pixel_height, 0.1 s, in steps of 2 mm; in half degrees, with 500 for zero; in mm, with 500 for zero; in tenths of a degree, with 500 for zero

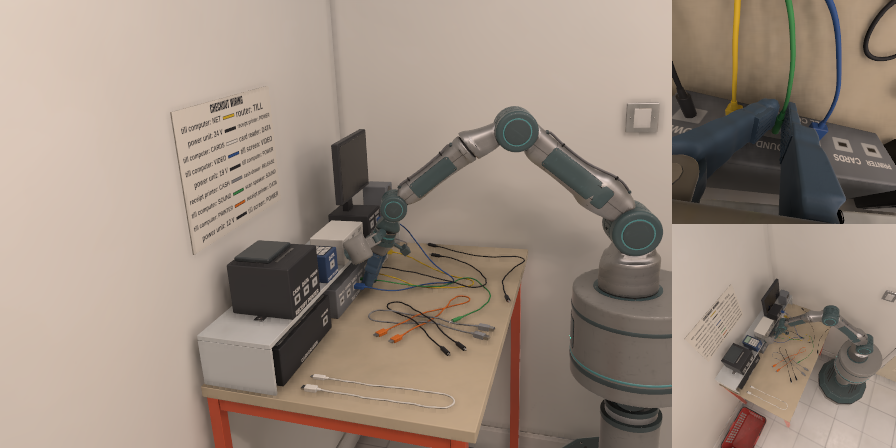R 35 740 1694, -34 94 8, -37 -6 -93, 8. Base. Camera 1594, -2 31 95, 100 8 0

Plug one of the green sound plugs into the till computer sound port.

R368281427500500500492 B500500500
